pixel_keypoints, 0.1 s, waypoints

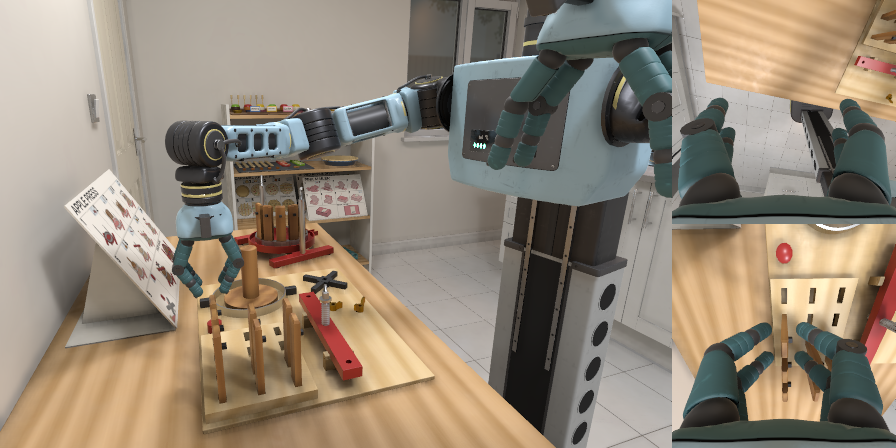R -203 94 666, 0 96 28, 95 -9 31, 24, tips 19 -20 131, 19 20 131, -19 20 131, -19 -20 131. L 195 -49 324, 0 96 28, -51 -24 82, 112, tips 19 66 131, 19 -66 131, -19 -66 131, -19 66 131. Base. Camera 1212, 0 -96 -28

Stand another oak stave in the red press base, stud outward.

R369500512364607514385602508t500507500i500495500m500494500r500505500 L774154499 B501500500
